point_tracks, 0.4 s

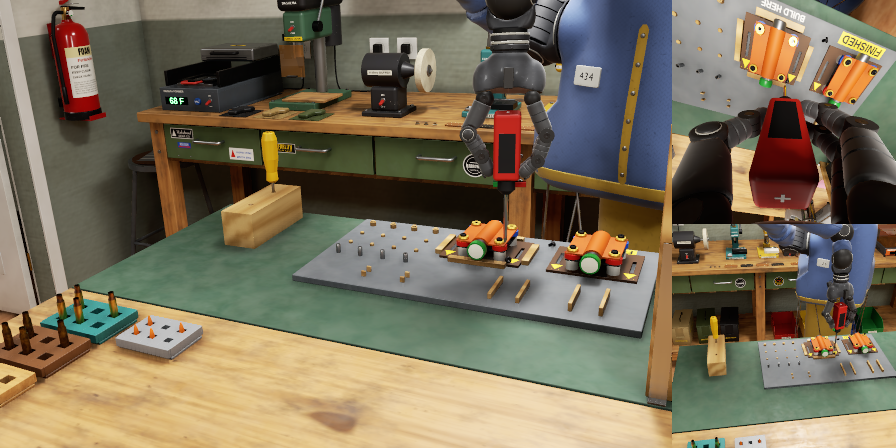R 275 -96 1184, 2 98 20, 97 3 -23, 36, tips 0 -29 177, 15 29 178, -15 29 178. Camera 515, -6 -94 -34
0: (507.6, 87.9, 1.160)
1: (487.7, 163.4, 1.190)
2: (523.4, 163.7, 1.177)
3: (0.000, -0.029, 0.177)
4: (0.015, 0.029, 0.178)
5: (-0.015, 0.029, 0.178)

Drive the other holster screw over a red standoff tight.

0: (516.6, 86.7, 1.158)
1: (497.6, 160.2, 1.200)
2: (519.8, 163.9, 1.173)
3: (0.000, -0.007, 0.170)
4: (0.015, 0.014, 0.173)
5: (-0.015, 0.012, 0.173)
